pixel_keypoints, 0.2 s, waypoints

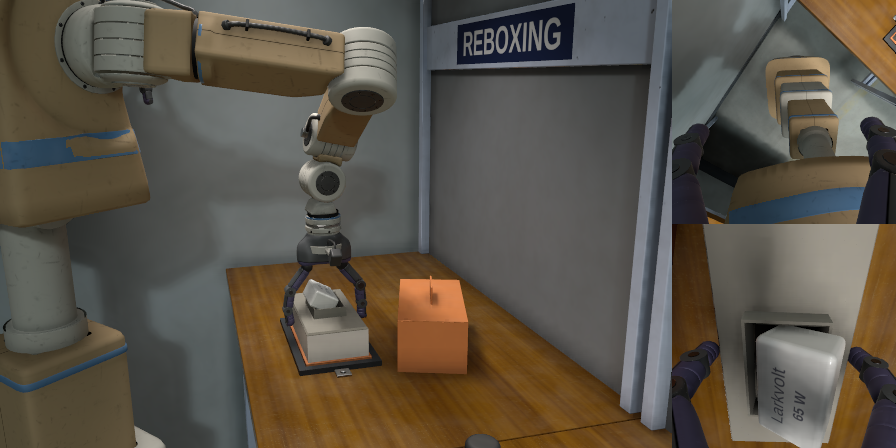R -18 156 1079, 2 97 23, -97 7 -21, 110, tips 0 -64 146, 0 63 147. L -412 -247 1206, 2 97 24, 80 12 -59, 126, tips 0 75 146, 0 -74 147. Base. Camera 459, -2 -97 -24

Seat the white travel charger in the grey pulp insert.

R487513496524609494453619496t500501500i500500500 L282213500 B500500500
